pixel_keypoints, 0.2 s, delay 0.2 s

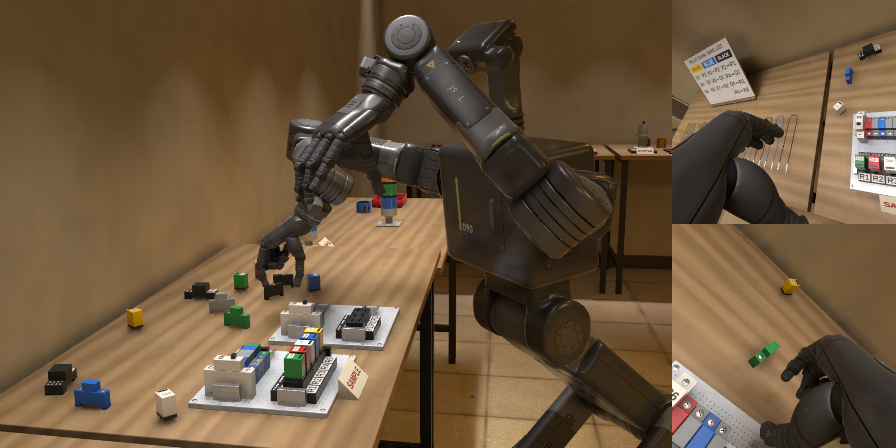R -111 115 1500, 3 98 19, -99 1 10, 31, tips 15 15 125, 15 79 126, 7 43 74, -9 40 63, -21 40 56. L 8 -47 1045, 2 98 20, 92 -10 39, 96, tips 15 12 123, 21 -106 124, 4 -106 125, -13 -107 122, -28 -104 102. Base. Camera 502, -3 -98 -20

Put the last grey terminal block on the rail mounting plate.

R404491536419574540394576532t500499500i500500500m500500501r500500502l500500502 L503321501 B500500500
